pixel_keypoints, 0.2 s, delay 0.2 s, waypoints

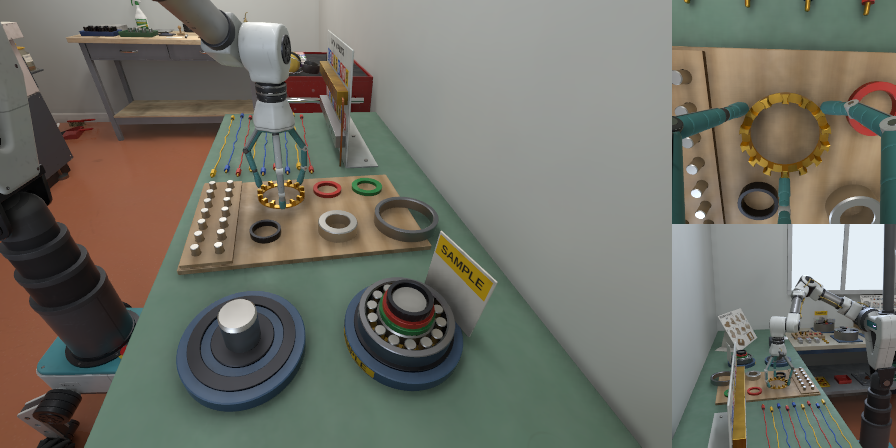R -133 -87 732, -3 80 61, 95 21 -23, 108, tips 0 -53 200, 48 27 200, -62 36 199. Base. Camera 1270, 3 -80 -60

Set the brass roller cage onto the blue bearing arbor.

R425353266406436292458453290t500503500i489498500m512496501 B500500500
